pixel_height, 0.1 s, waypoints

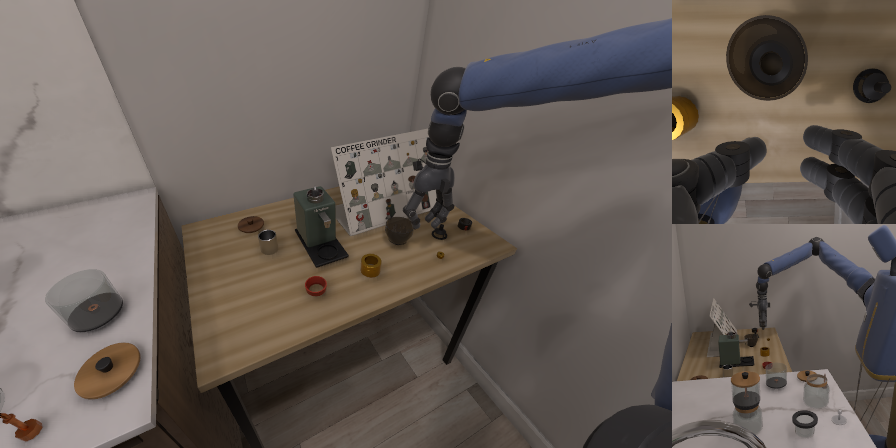R 254 498 670, 0 100 0, 93 0 36, 30, tips 0 -27 177, 15 26 178, -15 26 178. Base. Head -17 37. Camera 634, 0 61 80, 100 0 0

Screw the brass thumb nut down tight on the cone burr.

R441242061500497500501t500500500i500500500m500500501 B500500500 E501500
